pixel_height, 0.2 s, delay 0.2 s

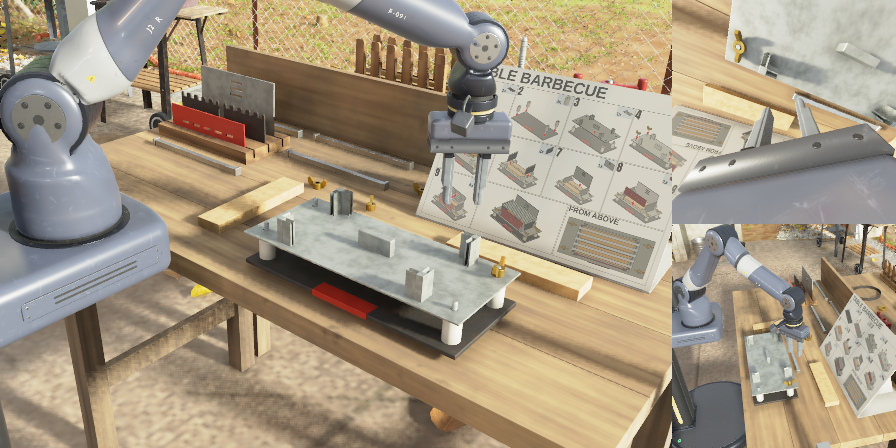R 193 434 963, 1 100 0, -100 1 1, 34. Base. Camera 582, 1 45 89, 100 -2 0

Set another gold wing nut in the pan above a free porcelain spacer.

R439183141500427501500
